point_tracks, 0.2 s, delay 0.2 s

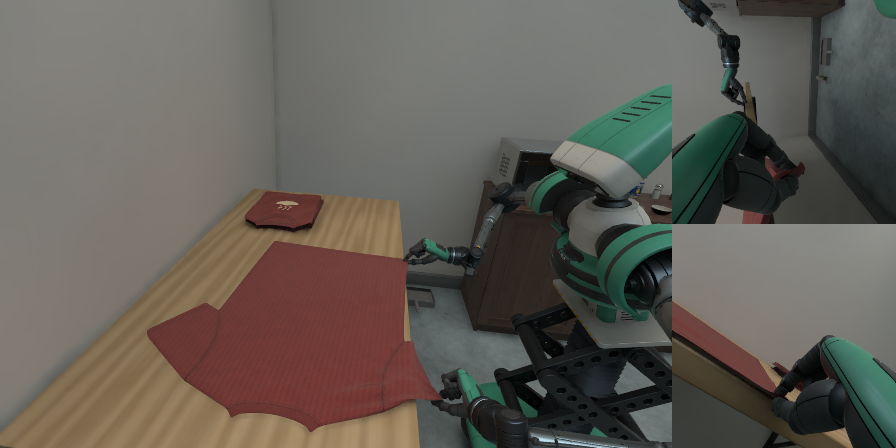R 248 127 1245, -83 45 33, -54 -79 -28, 0, tips 14 42 124, 16 54 125, 6 45 63, -10 43 56, -22 42 51. L 228 390 803, -65 37 67, -53 42 -74, 0, tips 15 -39 124, 17 -54 124, 6 -45 63, -10 -43 56, -22 -42 51. Base. Camera 1434, 4 -91 -42
0: (438.8, 244.7, 1.205)
1: (408.2, 261.9, 1.248)
2: (405.4, 257.4, 1.242)
3: (0.014, 0.042, 0.124)
4: (0.016, 0.054, 0.125)
5: (0.006, 0.045, 0.063)
6: (-0.010, 0.043, 0.056)
7: (-0.022, 0.042, 0.051)
10: (487.1, 395.3, 0.722)
11: (435.7, 401.3, 0.795)
12: (438.5, 394.3, 0.810)
13: (0.015, -0.039, 0.124)
14: (0.017, -0.054, 0.124)
15: (0.006, -0.045, 0.063)
16: (-0.010, -0.043, 0.056)
17: (-0.022, -0.042, 0.051)
base: (0.000, 0.000, 0.000)

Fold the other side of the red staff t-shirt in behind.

0: (438.8, 244.7, 1.205)
1: (408.1, 261.8, 1.248)
2: (405.3, 257.4, 1.242)
3: (0.016, 0.052, 0.120)
4: (0.019, 0.045, 0.121)
5: (0.006, 0.045, 0.062)
7: (-0.021, 0.042, 0.051)
10: (495.1, 382.6, 0.709)
11: (445.2, 394.4, 0.782)
12: (447.0, 386.6, 0.797)
13: (0.016, -0.049, 0.121)
14: (0.018, -0.045, 0.121)
16: (-0.011, -0.043, 0.056)
17: (-0.021, -0.041, 0.052)
